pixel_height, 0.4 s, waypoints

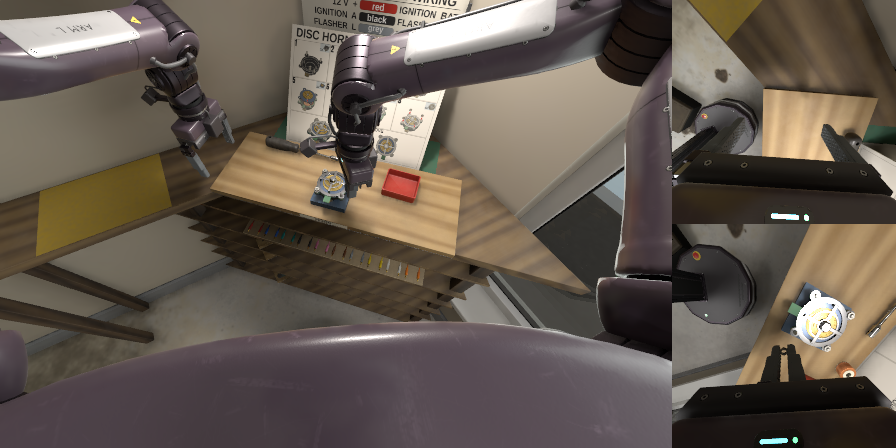R 34 483 372, 0 100 0, -25 -1 97, 9. L -297 476 476, 0 100 0, 31 0 95, 110. Base. Camera 590, 0 86 50, 100 0 0

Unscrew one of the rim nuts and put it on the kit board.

R360197097499592500491 L216154113 B500500500
